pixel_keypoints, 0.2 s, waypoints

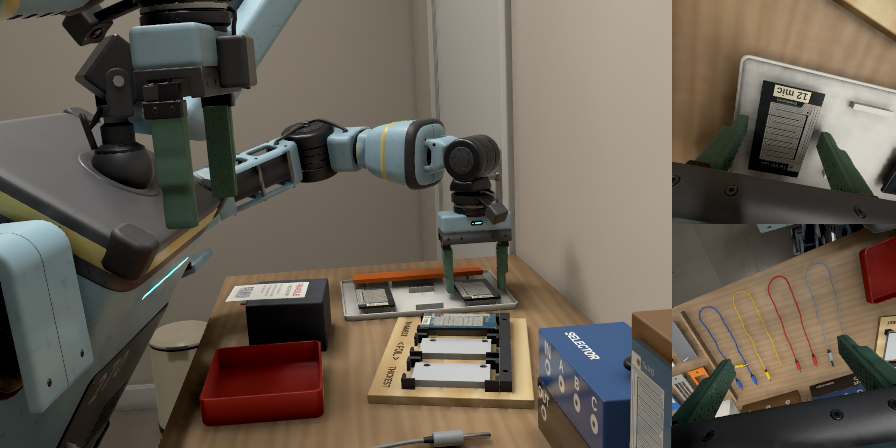R -98 -22 545, 7 98 20, 9 -21 97, 110. L 230 98 1202, 7 98 20, -100 7 -1, 74. Base. Camera 385, -7 -98 -20

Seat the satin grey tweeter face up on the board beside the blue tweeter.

R351209499 L635486501609594501666588501 B500500500
